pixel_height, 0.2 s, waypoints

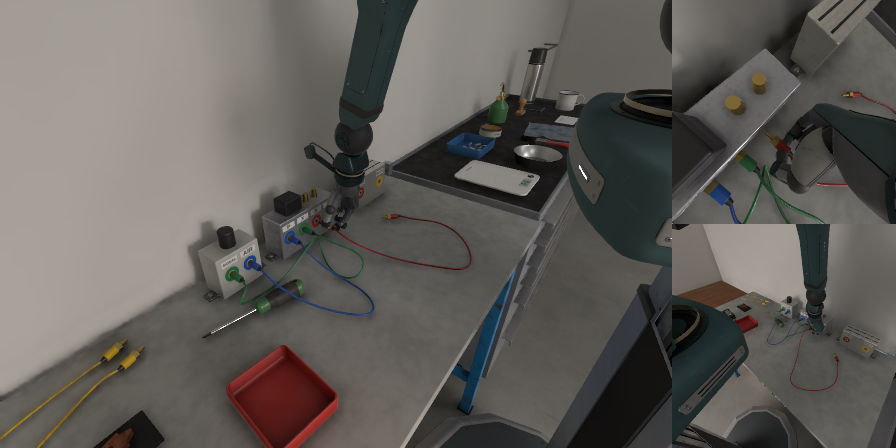R -26 464 687, -45 79 -41, 43 59 68, 0, tips 18 36 105, 18 58 108, 6 45 63. Base. Camera 504, -1 54 84, 100 2 0

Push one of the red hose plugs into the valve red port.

R325230040500500500499t504520488i504481487m500500500 B500500500
